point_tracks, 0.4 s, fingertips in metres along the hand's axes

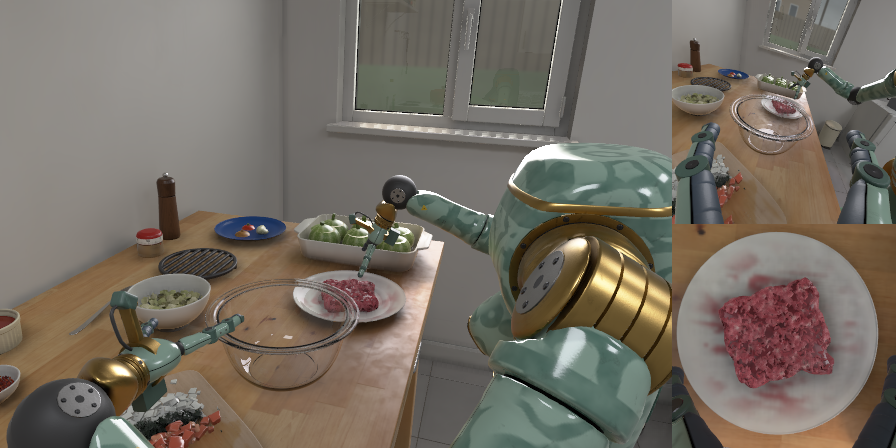R 50 83 1037, -42 84 34, 11 -32 94, 83, tips 0 -68 84, 0 68 85. L -147 101 514, 25 -25 94, 95 -9 -28, 83, tips 0 50 96, 0 -49 97. Camera 500, 3 -94 -33
0: (386.1, 214.2, 0.997)
1: (357.9, 273.9, 0.989)
2: (360.9, 253.9, 1.086)
3 thumb: (0.000, -0.068, 0.084)
4 index: (0.000, 0.068, 0.085)
10: (112.5, 386.3, 0.402)
11: (236.3, 320.0, 0.499)
12: (148.1, 323.6, 0.528)
13 thumb: (0.000, 0.050, 0.096)
14 index: (0.000, -0.049, 0.097)

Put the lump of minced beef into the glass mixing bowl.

0: (385.6, 217.9, 0.999)
1: (357.4, 277.5, 0.991)
2: (360.5, 257.3, 1.088)
3 thumb: (0.000, -0.069, 0.084)
4 index: (0.000, 0.068, 0.084)
10: (112.7, 386.5, 0.401)
11: (236.6, 320.1, 0.499)
12: (148.3, 323.7, 0.528)
